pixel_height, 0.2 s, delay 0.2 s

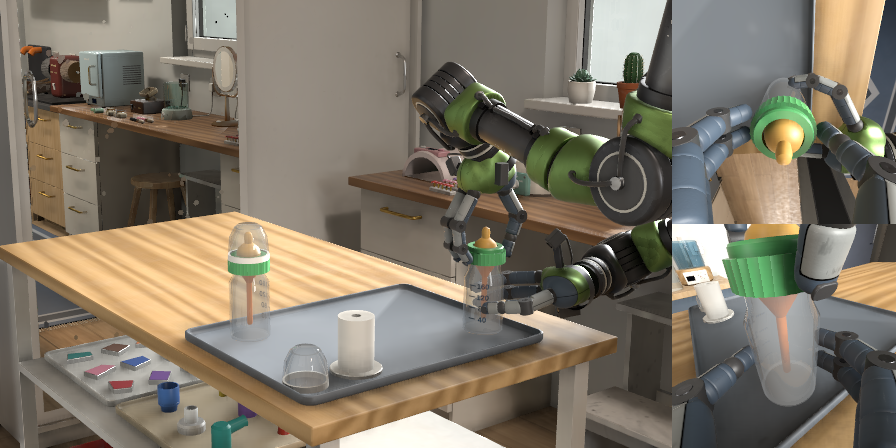R 221 448 1464, -98 17 -5, -6 0 100, 51, tips 0 -33 145, 12 35 146, -12 35 146. L 215 372 1467, 0 100 -1, 89 0 46, 59, tips 0 38 145, 12 -38 146, -12 -37 146. Base. Camera 497, 0 22 98, 100 0 0

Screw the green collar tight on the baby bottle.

R486300049500500500485t500531489i500472492m500472492 L484249124500390501504t500502500i500498500m500498500 B500500500
